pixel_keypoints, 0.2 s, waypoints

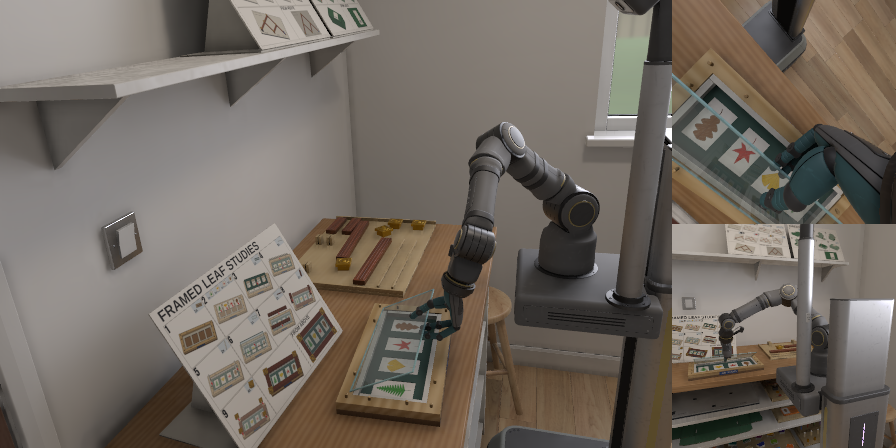R 180 212 1126, -76 48 44, 55 83 6, 22, tips 10 9 105, 19 43 106, 3 45 105. Base. Camera 702, -7 -93 -36

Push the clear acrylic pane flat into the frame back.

R636616500579637500592666500t500499499i500499500m500499500 B500500500
